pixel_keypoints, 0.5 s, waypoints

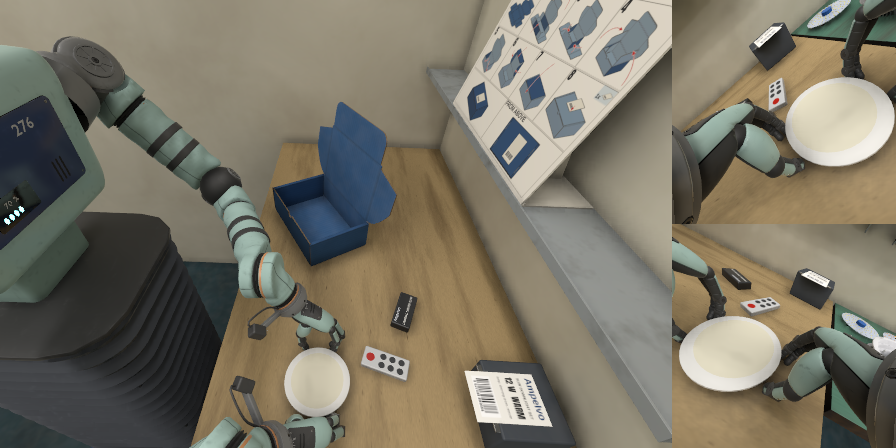R -37 331 508, -3 39 92, 100 3 2, 39, tips 13 13 104, 17 66 105, 4 64 105. L -34 245 602, -4 84 54, -100 -3 -2, 38, tips 12 -14 104, 18 -65 105, 3 -65 105. Base. Camera 1405, 3 -73 -68

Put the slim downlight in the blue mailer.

R475809497459782497497783498t500500500i501500500m500503502 L482617482465679484498681484t501501500i500499500m500500500 B500500500
